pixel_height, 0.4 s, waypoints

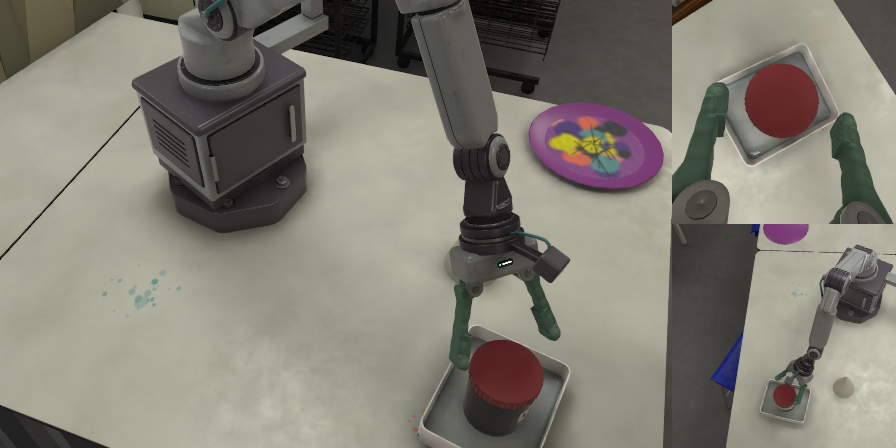R 190 647 405, 18 84 -51, -94 0 -34, 100. Camera 782, 0 74 67, 100 0 0

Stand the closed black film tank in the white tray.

R490286181495500498501
